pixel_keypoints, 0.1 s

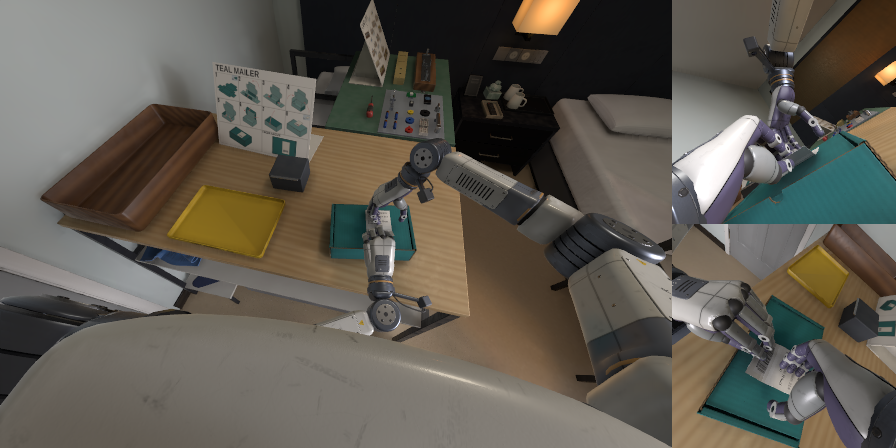R 158 -15 678, 24 63 74, -96 5 28, 52, tips 15 14 124, 21 80 125, 4 80 125, -13 81 122, -27 83 109. L 127 29 649, 2 -46 89, -1 89 46, 0, tips 15 -39 124, 20 -50 125, 4 -51 125, -12 -47 121, -27 -49 110. Base. Head 11 57. Camera 1542, 0 -54 -84

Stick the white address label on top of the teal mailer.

R549451519565494515539496518t500499501i500500500m500501500r500500500l500500500 L551551498t502486495i500509497m500504497l500500500 B500500500
